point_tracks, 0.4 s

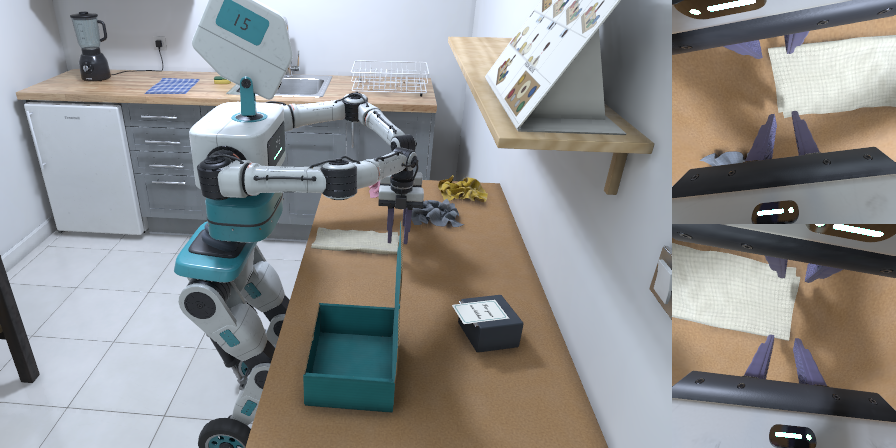R 189 45 1662, -1 89 46, 99 6 -8, 37. L 202 -10 1765, -1 88 47, -99 -6 9, 30. Base. Camera 1673, 0 -88 -47
0: (399.4, 202.3, 1.606)
1: (387.4, 237.2, 1.664)
2: (406.0, 238.3, 1.659)
10: (399.5, 186.3, 1.708)
11: (389.5, 219.6, 1.767)
12: (404.9, 220.5, 1.763)
base: (0.000, 0.000, 0.000)

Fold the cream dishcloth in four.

0: (397.7, 210.8, 1.623)
1: (385.5, 245.1, 1.681)
2: (405.2, 246.2, 1.676)
10: (397.8, 195.3, 1.718)
11: (386.4, 228.2, 1.776)
12: (404.8, 229.2, 1.771)
